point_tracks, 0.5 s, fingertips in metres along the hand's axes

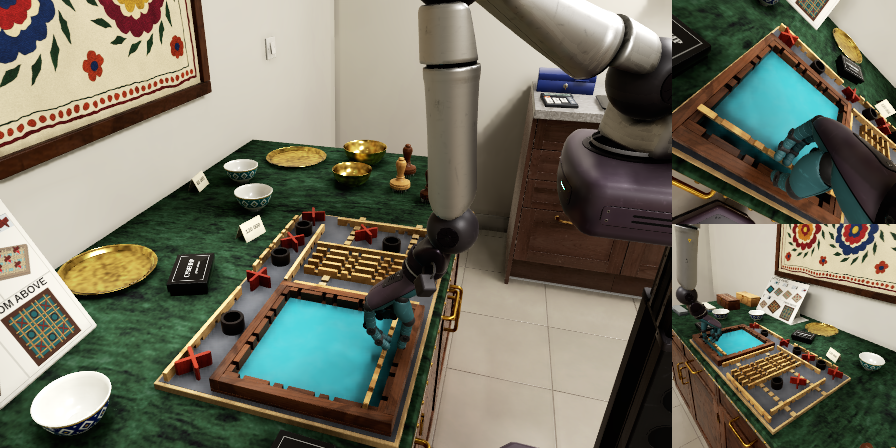R 97 201 870, 16 90 40, -94 1 35, 10, tips 15 32 125, 23 57 124, 6 59 124, -10 40 65, -21 39 59. Base. Camera 643, -1 -89 -46
0: (382.8, 280.2, 0.821)
1: (400.1, 340.8, 0.864)
2: (382.8, 339.5, 0.875)
3 thumb: (0.015, 0.032, 0.125)
4 index: (0.023, 0.057, 0.124)
5 middle: (0.006, 0.059, 0.124)
6 ring: (-0.010, 0.040, 0.065)
7 little: (-0.021, 0.039, 0.059)
base: (0.000, 0.000, 0.000)

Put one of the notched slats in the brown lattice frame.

0: (383.3, 292.4, 0.833)
1: (402.6, 351.8, 0.874)
2: (381.6, 350.1, 0.887)
4 index: (0.025, 0.066, 0.127)
5 middle: (0.007, 0.064, 0.127)
7 little: (-0.021, 0.039, 0.060)
